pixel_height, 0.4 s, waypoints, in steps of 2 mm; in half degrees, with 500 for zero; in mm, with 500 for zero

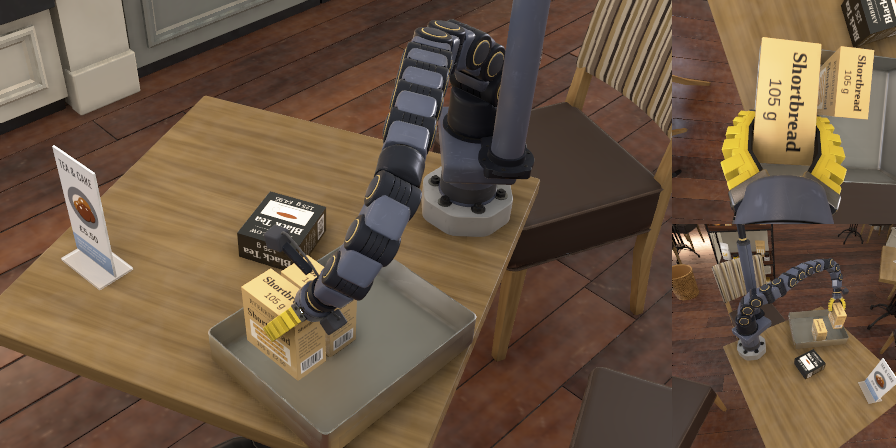R -49 865 827, -40 82 40, 72 1 69, 54. Camera 1776, 1 65 76, 100 -1 0

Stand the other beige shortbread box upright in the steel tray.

R298343435502500502491
